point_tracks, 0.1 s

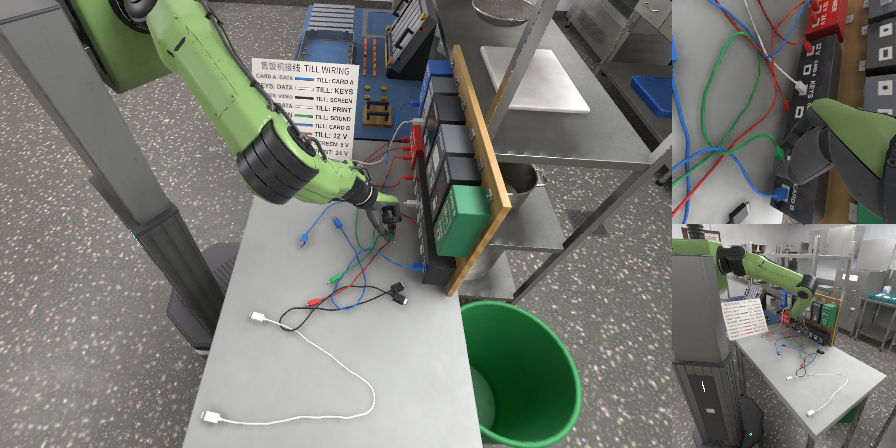R 137 26 885, 34 88 33, 58 -47 66, 0, tips 15 37 124, 16 60 125, 6 45 63, -10 43 56. Base. Camera 1628, 2 -61 -79
0: (373.7, 191.1, 0.845)
1: (386.0, 235.1, 0.878)
2: (389.7, 231.3, 0.891)
3: (0.015, 0.037, 0.124)
4: (0.016, 0.060, 0.125)
5: (0.006, 0.045, 0.063)
6: (-0.010, 0.043, 0.056)
base: (0.000, 0.000, 0.000)

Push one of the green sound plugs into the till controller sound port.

0: (374.6, 190.7, 0.845)
1: (387.5, 234.4, 0.878)
2: (390.9, 230.5, 0.892)
3: (0.017, 0.046, 0.121)
4: (0.017, 0.051, 0.122)
